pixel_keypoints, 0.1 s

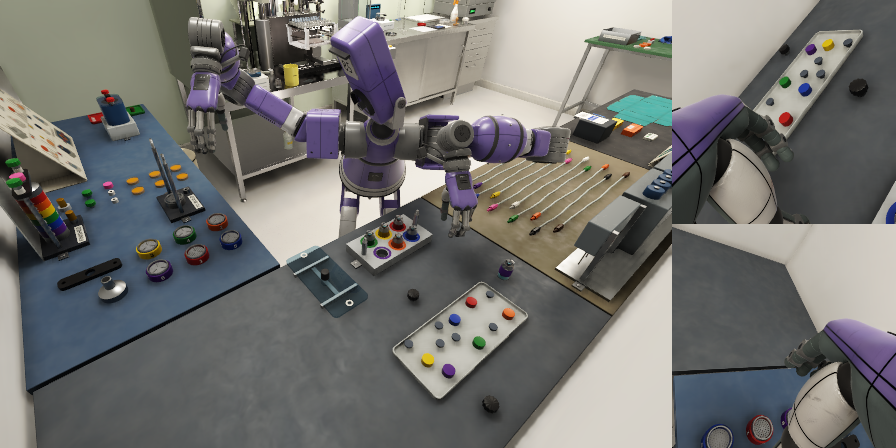R -284 -210 815, -1 77 64, -5 64 -77, 96, tips 15 -12 123, 21 106 124, 4 106 125, -13 107 122. L 295 1 883, -1 77 64, -17 -63 75, 50, tips 15 -14 124, 24 -79 125, 6 -79 125, -10 -40 66. Base. Camera 672, 1 -77 -64

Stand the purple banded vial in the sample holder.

R370291500389353500373385500 L647453480626497485640526477t500500500i500499500m500500500r500500500 B500500500
